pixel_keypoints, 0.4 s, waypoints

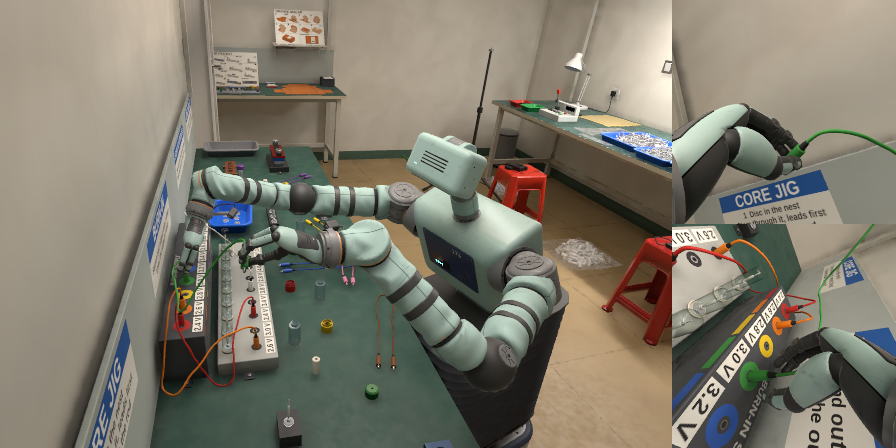R -358 96 1082, -42 84 35, 10 42 -90, 26, tips 13 20 104, 20 59 105, 5 59 105. L -141 56 736, -88 44 18, 41 51 76, 6, tips 13 -30 105, 20 -49 106, 5 -49 105. Base. Camera 747, 5 -89 -45

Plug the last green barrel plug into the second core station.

R366491497352546500349563494t500499500i500500500m500500500 L477502500416554497409546504t504483494i498510496m500506497 B500500500
